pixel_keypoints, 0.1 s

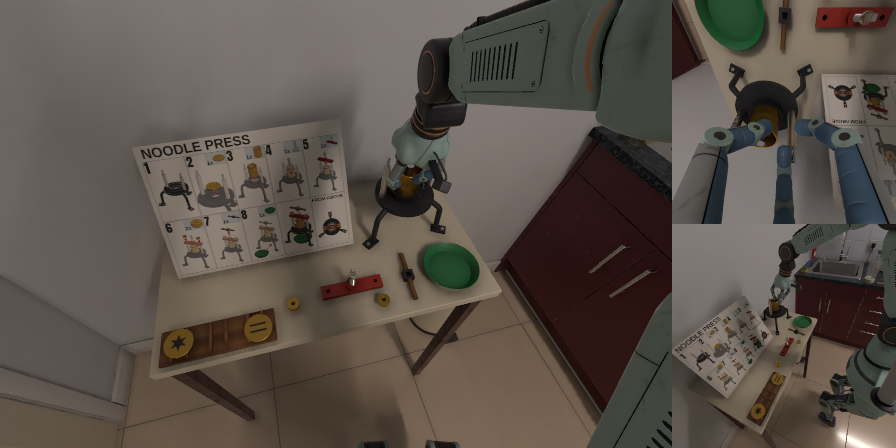R 137 -97 621, -4 37 93, -96 -28 7, 30, tips 0 -23 146, 20 12 147, -19 12 146. Base. Camera 653, 0 -62 -78

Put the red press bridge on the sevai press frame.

R579415469573463483546450479t500500500i500500500m500500500
